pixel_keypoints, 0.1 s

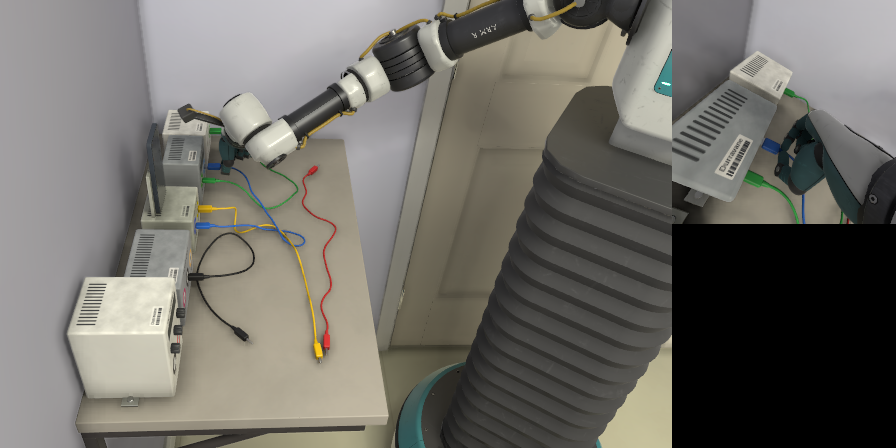R -232 -115 1252, -26 74 62, -5 -65 75, 0, tips 17 37 106, 19 52 108, 7 44 66, -10 42 59, -22 40 53. Base. Camera 786, 9 -76 -65

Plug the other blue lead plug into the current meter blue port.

R397345500t501504498i501496498m500500500r500500500l500500500 B500500500
